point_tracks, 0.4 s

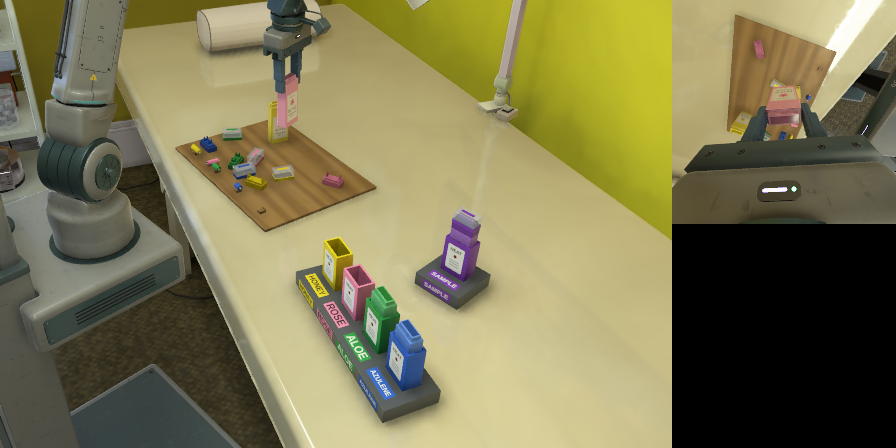R -102 -302 1447, -4 80 59, -51 49 -70, 47. Base. Camera 886, 4 -81 -59
0: (286.9, 26.2, 1.376)
1: (295.6, 75.8, 1.471)
2: (277.9, 86.7, 1.424)
base: (0.000, 0.000, 0.000)

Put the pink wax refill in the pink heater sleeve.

0: (302.8, 47.3, 1.299)
1: (307.1, 97.8, 1.395)
2: (296.3, 111.1, 1.345)
